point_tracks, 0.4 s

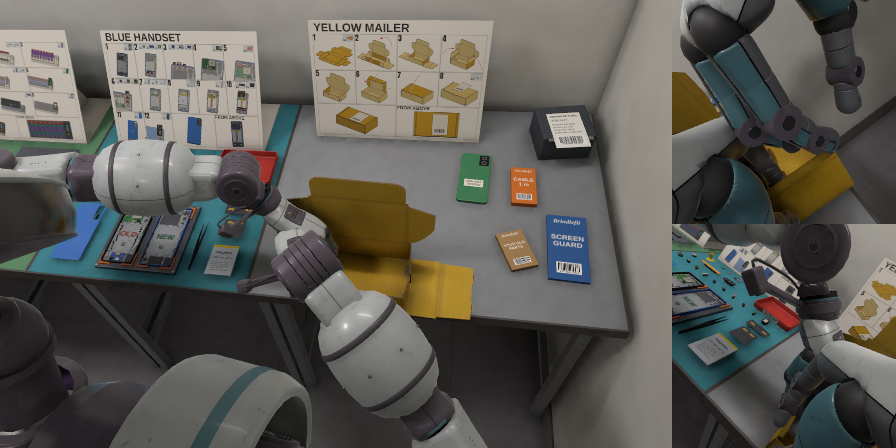R -81 110 1032, 0 61 79, -14 -78 61, 20, tips 22 37 153, 30 77 154, 5 77 154. L -56 79 1145, 10 60 79, -96 -14 23, 6, tips 23 -46 151, 29 -73 153, 6 -72 152. Base. Camera 986, -10 -60 -79
0: (289.5, 243.6, 0.937)
1: (294.4, 288.3, 1.020)
2: (292.5, 270.9, 1.044)
3: (0.022, 0.037, 0.153)
4: (0.030, 0.077, 0.154)
5: (0.005, 0.077, 0.154)
10: (300.5, 226.8, 1.050)
11: (303.2, 258.9, 1.148)
12: (314.8, 260.8, 1.142)
13: (0.023, -0.046, 0.151)
14: (0.029, -0.073, 0.153)
15: (0.006, -0.072, 0.152)
base: (0.000, 0.000, 0.000)

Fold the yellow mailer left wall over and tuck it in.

0: (285.7, 243.9, 0.940)
1: (290.8, 288.3, 1.023)
2: (289.1, 271.3, 1.047)
3: (0.022, 0.038, 0.154)
4: (0.030, 0.078, 0.154)
5: (0.005, 0.078, 0.154)
10: (300.5, 226.7, 1.050)
11: (304.5, 259.2, 1.147)
12: (313.4, 260.6, 1.143)
13: (0.027, -0.074, 0.139)
14: (0.029, -0.055, 0.146)
15: (0.006, -0.066, 0.149)
